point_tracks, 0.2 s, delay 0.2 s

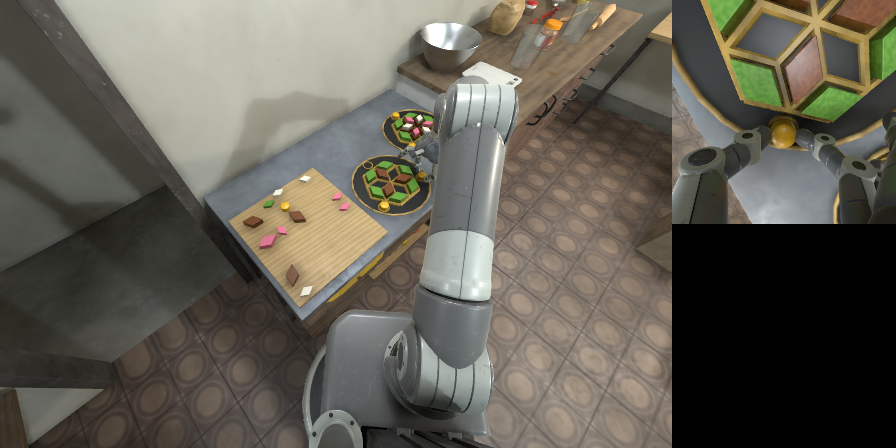R 329 -193 1009, -1 50 86, -41 -79 45, 26, tips 0 -26 176, 30 113 166, 0 23 178, -30 113 166. Camera 783, 0 -54 -84
0: (432.3, 148.4, 0.905)
1: (425.2, 176.3, 0.999)
2: (418.5, 167.8, 1.019)
3: (0.000, -0.026, 0.176)
4: (0.030, 0.113, 0.166)
5: (0.000, 0.023, 0.178)
6: (-0.030, 0.113, 0.166)

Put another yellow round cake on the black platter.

0: (432.6, 147.7, 0.903)
1: (425.8, 176.2, 0.995)
2: (418.3, 166.7, 1.018)
3: (0.000, -0.029, 0.176)
5: (0.000, 0.026, 0.178)
